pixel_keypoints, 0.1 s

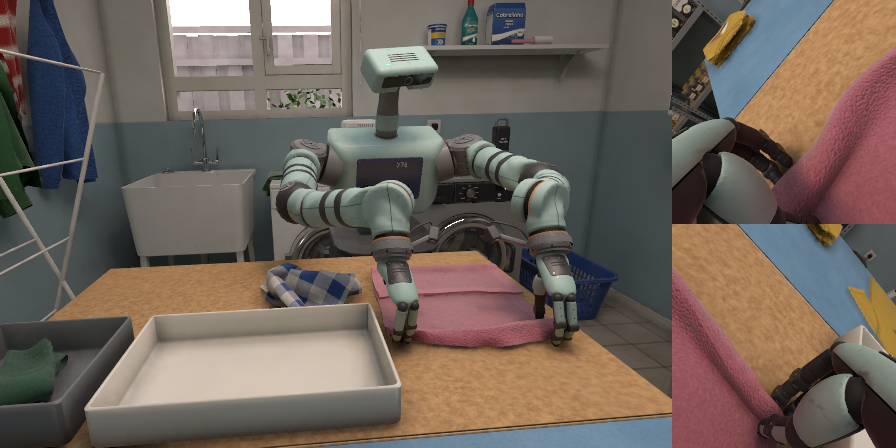R 103 169 636, 2 94 34, 3 34 -94, 2, tips 12 29 105, 18 44 106, 1 42 107. L 331 162 645, 2 96 29, -3 -29 96, 39, tips 12 -11 104, 18 -69 105, 3 -57 105. Base. Camera 1161, -2 -97 -25

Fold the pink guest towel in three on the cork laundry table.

R569559500565659497566669503t503525489i498484492m503490494 L721550499703646490717668516t501495500i500501500m500504500 B500500500
